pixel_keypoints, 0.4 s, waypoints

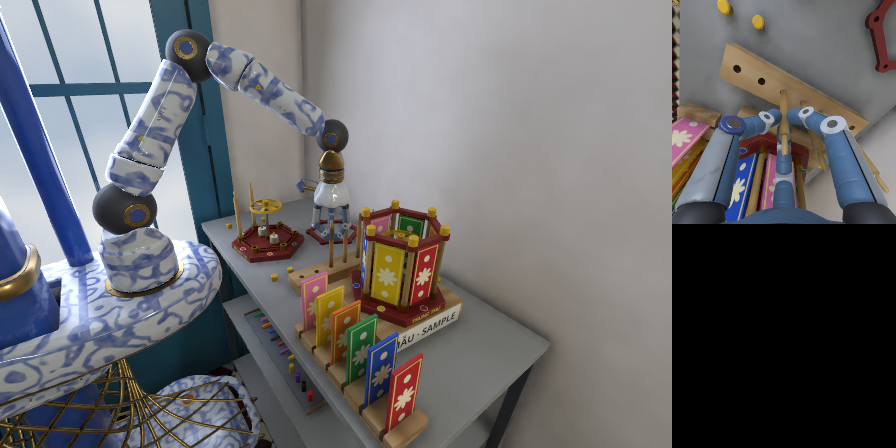R -12 27 840, -2 89 46, 85 -23 47, 8, tips 0 -11 146, 11 6 146, -11 6 146. Base. Camera 542, 2 -89 -46

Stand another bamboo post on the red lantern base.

R495435486491503488498500484t500516492i480489487m519488487 B500500500
